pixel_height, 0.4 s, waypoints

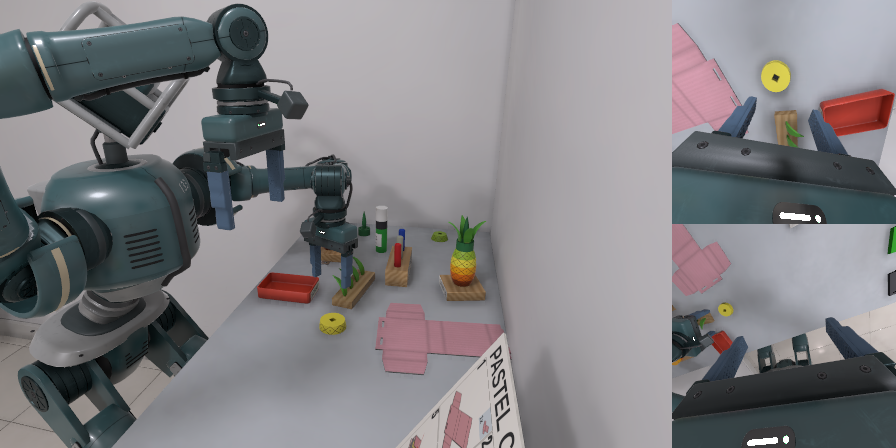R -116 177 549, 0 100 0, -40 0 -91, 110. L -23 429 822, -2 100 -3, -75 1 67, 74. Base. Camera 535, -1 35 94, 100 3 0

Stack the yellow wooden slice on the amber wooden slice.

R252204358 L331295076500504499500 B500500500
